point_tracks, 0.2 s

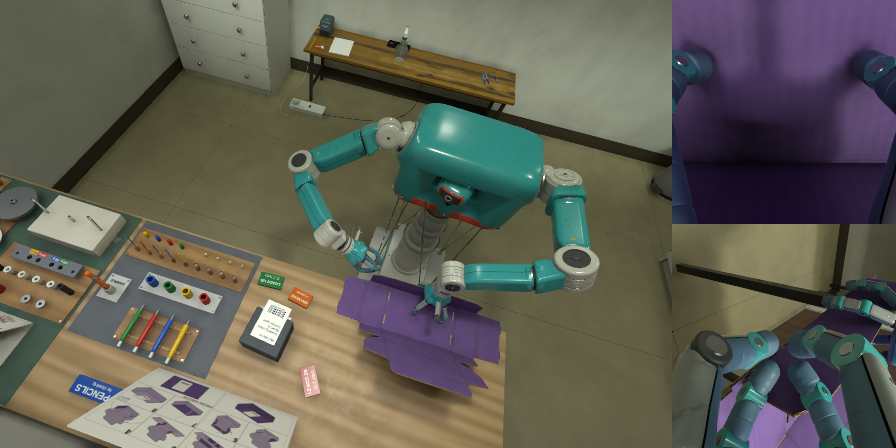R 134 141 1139, 74 53 41, 23 38 -90, 14, tips 0 -14 123, 13 0 123, 0 13 123, -13 0 123. L 307 268 1118, -9 57 82, -87 35 -34, 104, tips 0 59 123, 59 0 123, 0 -58 123, -58 0 123. Base. Camera 1077, 8 -52 -85
0: (348.8, 247.2, 1.089)
1: (373.0, 262.5, 1.154)
2: (376.3, 267.3, 1.124)
3: (0.000, -0.014, 0.123)
4: (0.013, 0.000, 0.123)
5: (0.000, 0.013, 0.123)
6: (-0.013, 0.000, 0.123)
10: (440.2, 289.1, 1.019)
11: (412.8, 312.2, 1.096)
12: (441.8, 295.9, 1.139)
13: (0.000, 0.059, 0.123)
14: (0.059, 0.000, 0.123)
15: (0.000, -0.058, 0.123)
16: (-0.058, 0.000, 0.123)
base: (0.000, 0.000, 0.000)

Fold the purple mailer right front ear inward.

0: (350.3, 256.8, 1.079)
1: (374.6, 271.6, 1.144)
2: (378.0, 276.8, 1.113)
5: (0.000, 0.014, 0.123)
6: (-0.014, 0.000, 0.123)
10: (438.4, 293.8, 1.033)
11: (411.2, 314.4, 1.116)
12: (440.8, 297.8, 1.155)
13: (0.000, 0.061, 0.123)
14: (0.054, 0.000, 0.125)
15: (0.000, -0.058, 0.124)
16: (-0.059, 0.000, 0.124)
